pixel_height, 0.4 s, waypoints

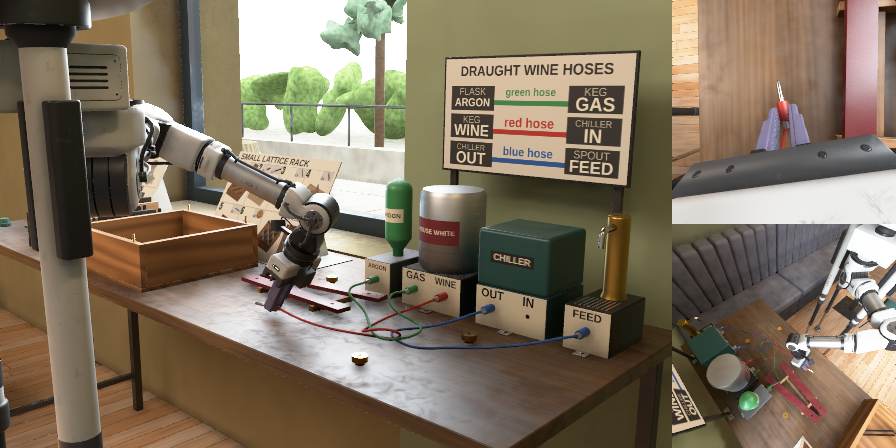R -125 427 1369, -42 86 29, 58 1 82, 14. Base. Camera 454, 0 19 98, 100 0 0

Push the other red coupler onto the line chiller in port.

R288271098500518500486
